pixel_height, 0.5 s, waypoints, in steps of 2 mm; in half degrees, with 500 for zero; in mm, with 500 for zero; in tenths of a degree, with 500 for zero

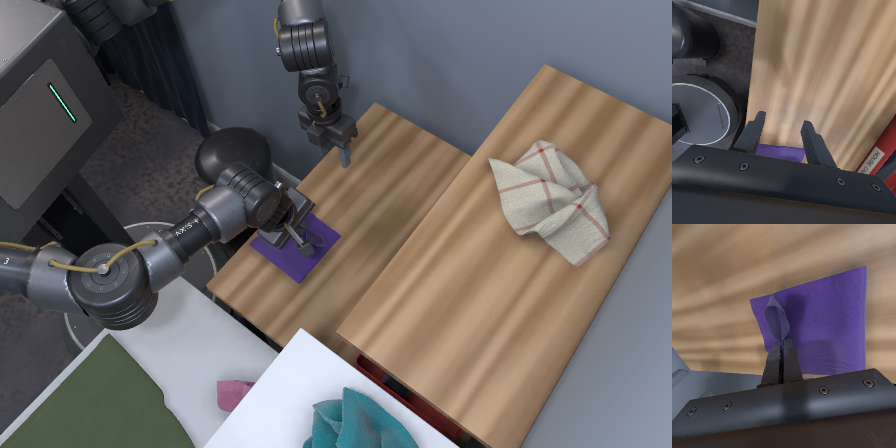R -100 1006 526, 21 93 29, -62 36 -70, 3. L -30 955 668, 11 99 -9, 79 -14 -60, 50. Base. Camera 1842, -2 88 47, 100 3 0

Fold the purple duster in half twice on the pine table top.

R304224414500501500501 L333154444 B500500500
